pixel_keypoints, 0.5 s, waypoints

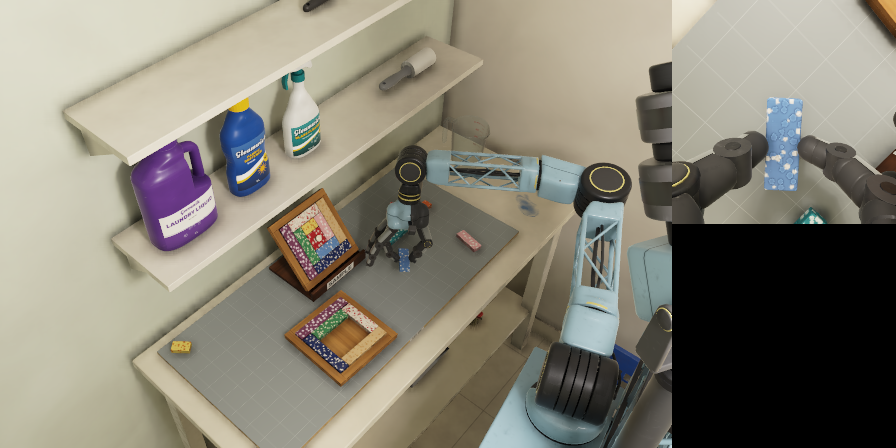R 189 86 1878, -2 85 52, -100 -3 1, 23, tips 0 -25 176, 30 95 176, 0 21 178, -30 96 176. Base. Camera 1494, -3 -70 -71

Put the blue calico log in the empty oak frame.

R536539454541594457531597453t500508498i500499500m500489497r500499500 B500500500
